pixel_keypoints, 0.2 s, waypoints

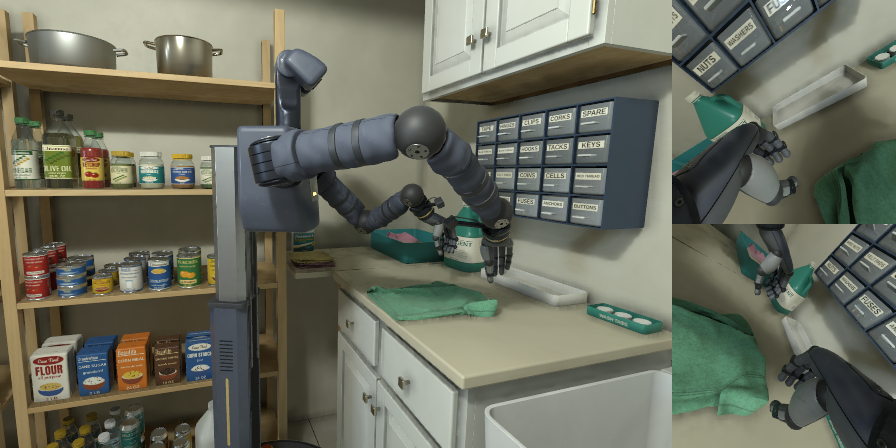R 410 134 1022, 12 96 25, 36 -27 89, 29, tips 15 25 124, 21 69 125, 4 69 125, -13 69 122, -27 71 109. L 360 86 1260, 12 99 12, -88 16 -44, 28, tips 15 -25 124, 21 -68 125, 4 -69 125, -12 -69 121, -28 -71 109. Base. Camera 1286, 1 -99 -13

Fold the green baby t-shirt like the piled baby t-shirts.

R650511503652581502654568506t500500500m500500500 L604483502603539503612536500t500500500i500500500m500500501r500501500l500500500 B500500500
